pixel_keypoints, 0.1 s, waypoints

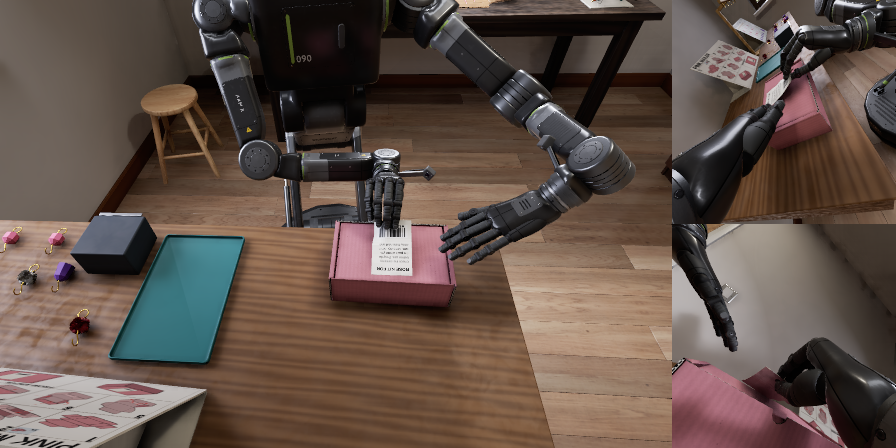R 112 0 759, -8 92 -38, -8 -38 -92, 0, tips 15 43 124, 20 54 125, 4 53 125, -12 49 121, -27 50 110. L 298 41 729, -4 68 73, 99 -9 14, 30, tips 56 -104 75, 27 -144 97, 5 -153 102, -18 -145 97, -40 -123 85. Base. Camera 1454, -4 -67 -74

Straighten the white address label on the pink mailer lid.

R555421506555503510555495503t502518492i500487495m500493496r500500500l500501500 L672465494660530494638534496t500499500i500500500m500499501r500500500l500500500 B500499500
